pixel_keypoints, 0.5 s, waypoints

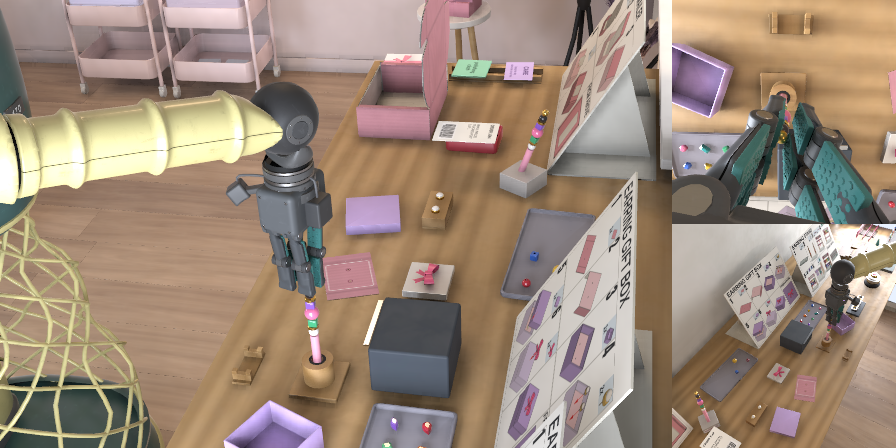R -46 68 1310, 8 84 54, 50 -50 71, 11. Camera 945, -8 -84 -54

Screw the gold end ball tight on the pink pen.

R457458502458580506474567499
